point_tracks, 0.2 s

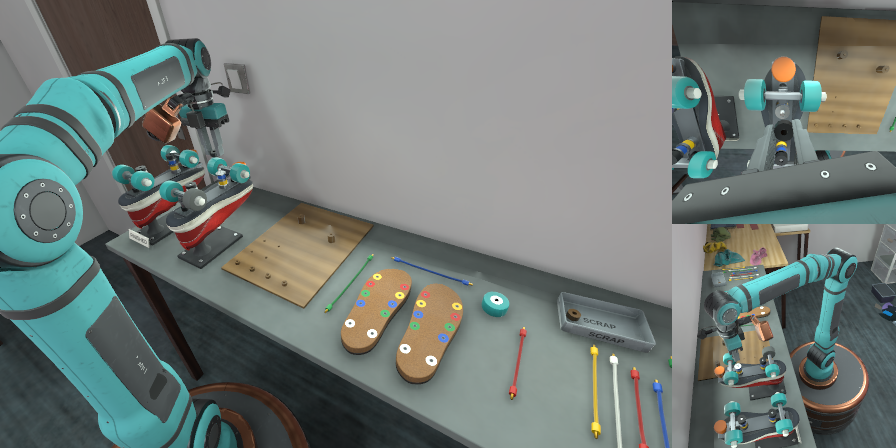R -331 -200 893, 6 81 58, 96 12 -26, 24. Camera 1413, -5 -81 -59
0: (200.1, 104.2, 0.823)
1: (206.2, 148.9, 0.898)
2: (220.2, 149.8, 0.887)

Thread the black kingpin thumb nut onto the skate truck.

0: (201.0, 107.2, 0.830)
1: (210.5, 151.6, 0.902)
2: (216.8, 152.1, 0.897)
